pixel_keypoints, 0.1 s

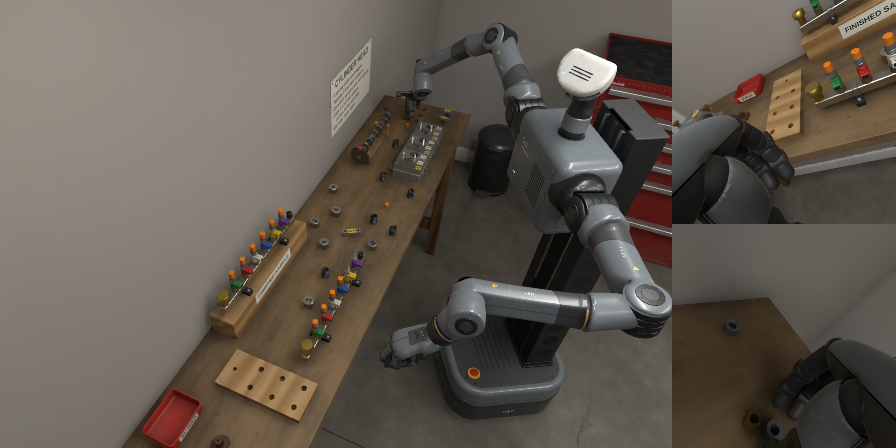R 313 -464 2124, 0 71 70, 1 -70 71, 28, tips 17 25 123, 26 69 125, 6 69 125, -13 40 67. L 158 309 1153, 1 71 71, 100 -3 2, 41, tips 17 -18 124, 26 -75 124, 6 -76 125, -13 -40 67. Base. Camera 1194, 0 -71 -71

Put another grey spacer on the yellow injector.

R576299502573340504572333500t500499500i500499499m500500500r500500499 L572655500t500500500i500500500m500500499r500500500 B500500500
